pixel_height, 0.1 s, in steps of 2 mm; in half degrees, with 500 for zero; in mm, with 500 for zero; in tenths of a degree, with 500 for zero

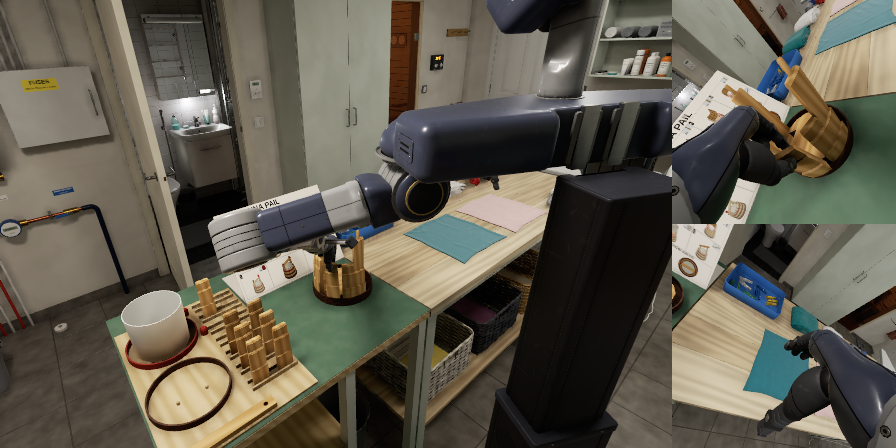R 438 413 1095, 0 100 0, -49 0 87, 96, tips 15 -12 123, 21 106 124, 4 106 125, -13 107 122, -28 104 102. L -38 600 927, 4 98 18, -21 19 -96, 1, tips 16 -35 124, 17 -58 126, 7 -45 62, -10 -43 56, -22 -41 51. Base. Camera 1645, -2 45 89, 100 4 0

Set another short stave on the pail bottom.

R480180616 L330264523501500500499t501491498i501509497m500501501r500500500l500500500 B500500500
